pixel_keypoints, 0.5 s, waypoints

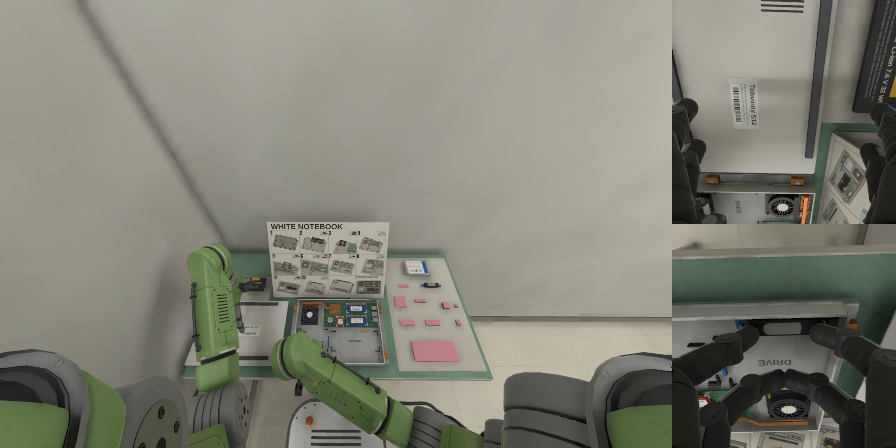R -89 394 695, -1 46 89, -100 -1 0, 38, tips 18 -26 146, 18 28 146, -18 5 140, -18 -5 140. L -302 261 723, 0 67 74, 0 -74 67, 126, tips 18 74 147, 18 -74 147, -18 -74 147, -18 74 147. Base. Camera 826, 0 -68 -74

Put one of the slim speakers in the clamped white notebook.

R466689494482687495458686495t500490500i500508500m500530507r500470506 L393593500 B500500500
